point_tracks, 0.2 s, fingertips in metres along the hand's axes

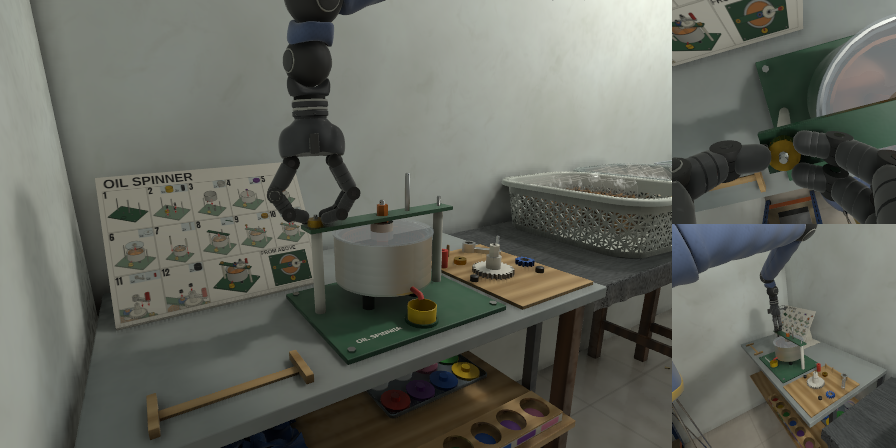R -36 -4 684, 4 97 24, 99 -7 14, 18, tips 0 -23 158, 15 17 161, -15 18 160. Base. Camera 353, -4 -97 -25
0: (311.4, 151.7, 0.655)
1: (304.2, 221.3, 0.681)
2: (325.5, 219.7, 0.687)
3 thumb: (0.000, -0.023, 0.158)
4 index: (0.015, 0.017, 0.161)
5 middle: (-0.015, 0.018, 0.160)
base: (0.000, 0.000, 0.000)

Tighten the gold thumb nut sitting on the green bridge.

0: (311.2, 153.1, 0.655)
1: (308.6, 221.5, 0.688)
2: (321.1, 221.8, 0.682)
3 thumb: (0.000, -0.013, 0.153)
4 index: (0.015, 0.007, 0.156)
5 middle: (-0.015, 0.009, 0.155)
